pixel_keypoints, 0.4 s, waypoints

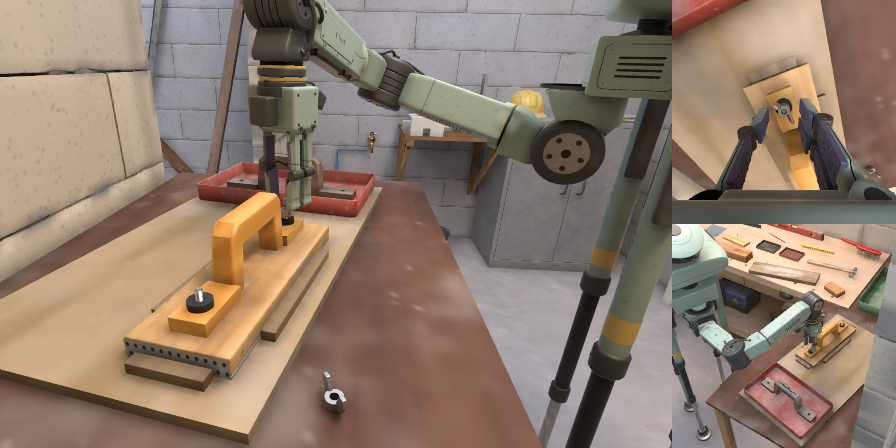R -75 -47 580, -2 93 38, 82 24 -53, 38. Base. Camera 1169, 2 -92 -38

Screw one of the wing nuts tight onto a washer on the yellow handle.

R446340509434458509464470509 B500500500
